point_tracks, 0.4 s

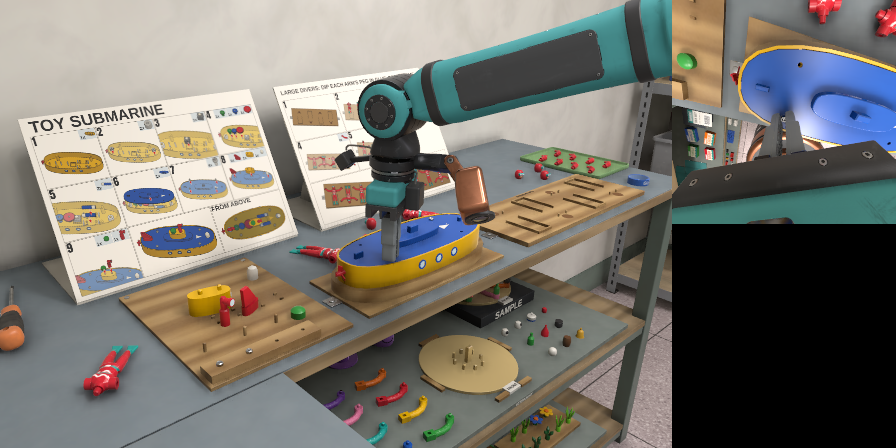R 84 42 938, 1 92 38, 37 -35 86, 7. Base. Camera 460, -1 -93 -38
0: (391.8, 175.9, 0.892)
1: (387.0, 253.4, 0.926)
2: (392.1, 246.6, 0.949)
base: (0.000, 0.000, 0.000)

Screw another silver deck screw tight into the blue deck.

0: (391.9, 176.0, 0.892)
1: (385.2, 255.5, 0.920)
2: (394.1, 245.0, 0.955)
